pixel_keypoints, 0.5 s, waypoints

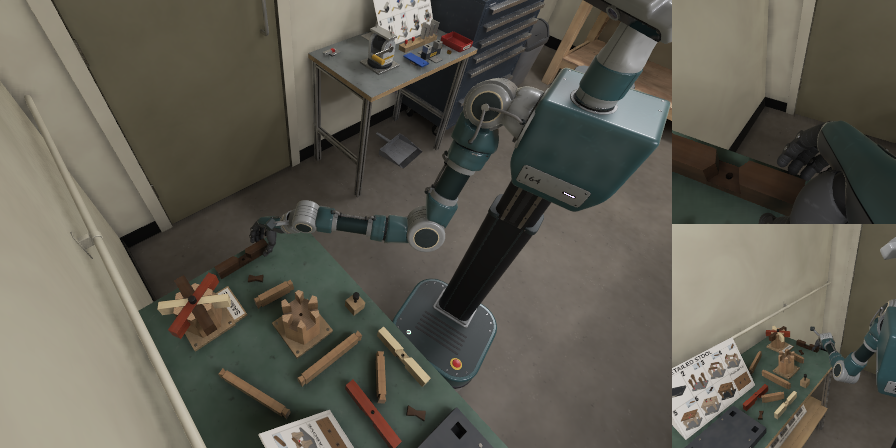R -236 67 1136, -40 77 49, -63 -62 46, 49, tips 15 15 124, 21 79 125, 4 79 125, -12 79 122, -28 81 109. Camera 978, 3 -61 -79

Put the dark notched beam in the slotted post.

R436487504430542506419523501t500505500i500495500m500495500r500495500l500496500
